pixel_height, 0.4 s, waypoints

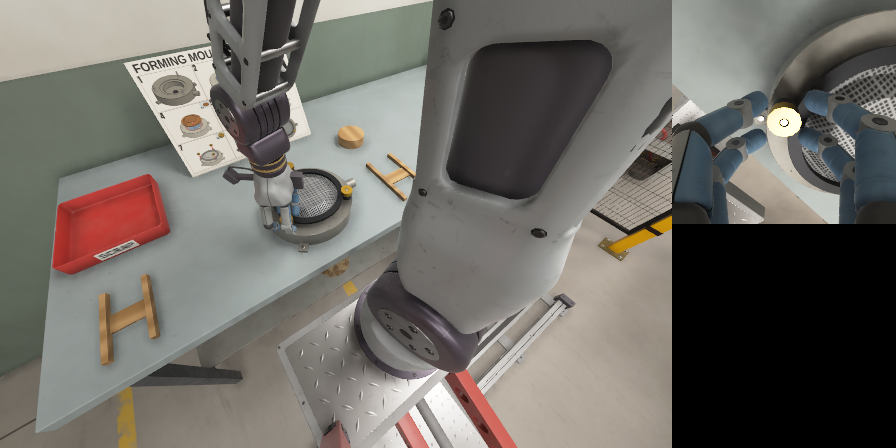R -114 408 303, 0 100 0, 4 0 100, 29, tips 19 -20 146, 18 25 147, -18 20 147, -18 -24 146. Base. Camera 490, 0 82 57, 100 0 0

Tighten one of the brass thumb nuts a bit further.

R286214092500501500496t500500500i500496500m500500500r500504500 B500501500
